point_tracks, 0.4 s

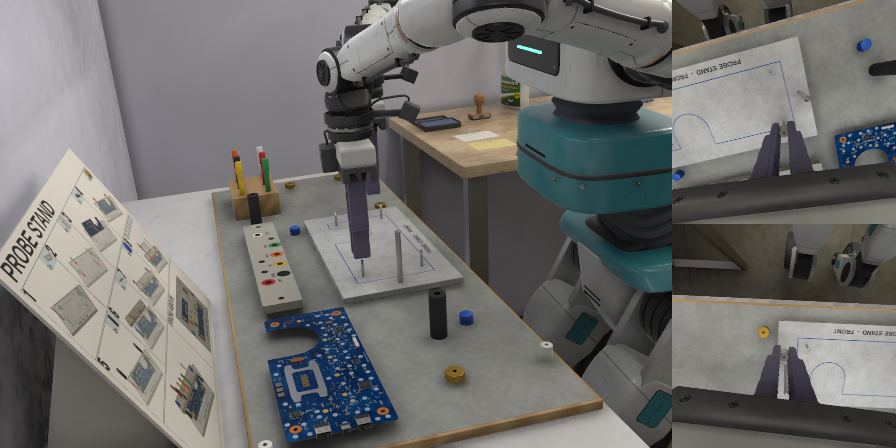R 67 -71 1271, 9 93 36, 11 35 -93, 12. L 36 34 1008, 9 93 35, 11 34 -93, 12. Base. Camera 461, -9 -93 -35
0: (366.4, 121.2, 1.228)
1: (369.8, 182.3, 1.286)
2: (372.5, 187.4, 1.256)
10: (352.7, 167.4, 0.966)
11: (361.1, 249.9, 0.993)
12: (357.9, 241.9, 1.023)
base: (0.000, 0.000, 0.000)

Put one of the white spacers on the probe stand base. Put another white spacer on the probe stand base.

0: (373.9, 126.7, 1.191)
1: (377.7, 190.4, 1.242)
2: (379.6, 193.8, 1.224)
10: (353.1, 167.4, 0.965)
11: (360.8, 248.3, 0.998)
12: (358.7, 243.3, 1.017)
